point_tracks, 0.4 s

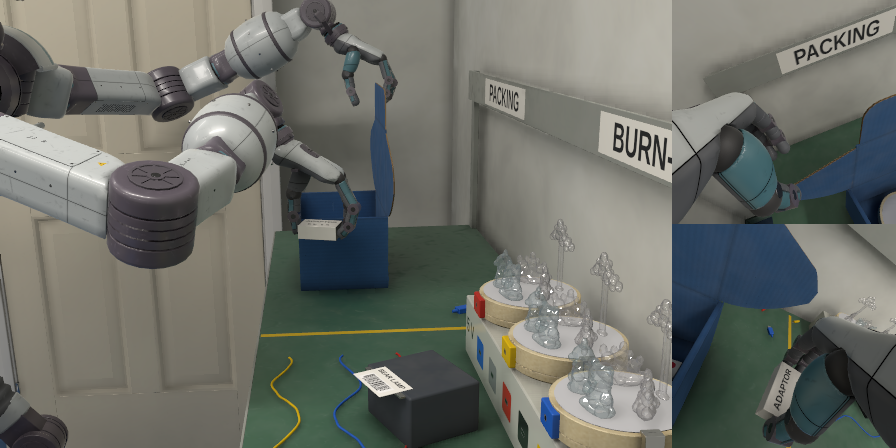R -29 3 1435, 2 97 25, 97 4 -23, 70, tips 22 13 154, 30 103 155, 6 103 155. L 82 -312 1869, 4 100 -1, -100 4 -3, 46, tips 21 -25 153, 29 -91 154, 6 -91 154. Base. Camera 538, -2 -97 -25
0: (318.3, 162.0, 1.404)
1: (297.1, 223.5, 1.445)
2: (343.0, 225.4, 1.424)
3: (0.022, 0.013, 0.154)
4: (0.030, 0.103, 0.155)
5: (0.006, 0.103, 0.155)
10: (365.9, 48.7, 1.870)
11: (354.7, 97.6, 1.868)
12: (381.3, 96.6, 1.870)
13: (0.021, -0.025, 0.153)
14: (0.029, -0.091, 0.154)
15: (0.006, -0.091, 0.154)
base: (0.000, 0.000, 0.000)

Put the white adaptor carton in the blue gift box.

0: (322.9, 145.1, 1.488)
1: (306.4, 203.8, 1.526)
2: (342.8, 204.8, 1.511)
3: (0.022, 0.022, 0.153)
4: (0.030, 0.097, 0.155)
5: (0.006, 0.098, 0.154)
10: (365.8, 48.5, 1.870)
11: (354.6, 97.3, 1.867)
12: (381.3, 96.3, 1.870)
13: (0.022, -0.024, 0.153)
14: (0.029, -0.090, 0.154)
